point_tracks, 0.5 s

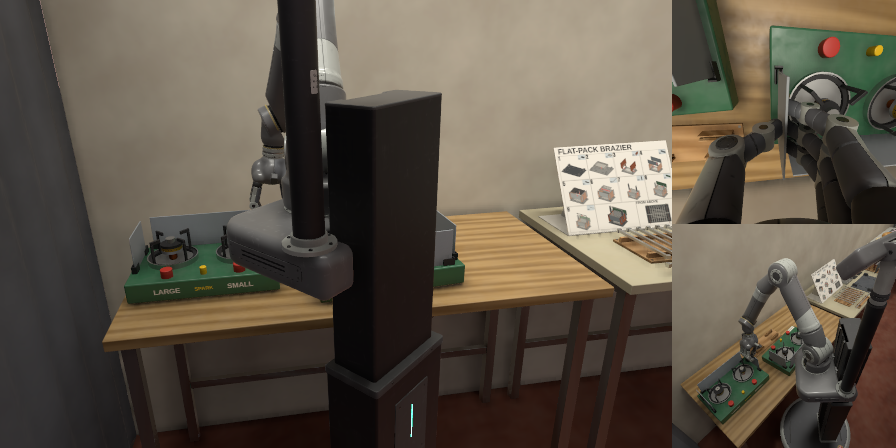R -190 -21 1428, -10 93 34, -99 -5 -15, 0, tips 0 -12 175, 30 7 178, 0 8 178, -30 9 177. Base. Camera 656, -3 -93 -36
0: (270.8, 174.9, 1.387)
1: (271.9, 215.8, 1.429)
2: (264.8, 215.4, 1.426)
3: (0.000, -0.012, 0.175)
4: (0.030, 0.007, 0.178)
5: (0.000, 0.008, 0.178)
6: (-0.030, 0.009, 0.177)
base: (0.000, 0.000, 0.000)

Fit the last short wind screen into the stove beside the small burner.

0: (271.3, 182.0, 1.395)
1: (272.3, 222.4, 1.437)
2: (265.3, 222.1, 1.434)
3: (0.000, 0.022, 0.154)
4: (0.030, -0.013, 0.168)
5: (0.000, -0.013, 0.167)
6: (-0.030, -0.008, 0.169)
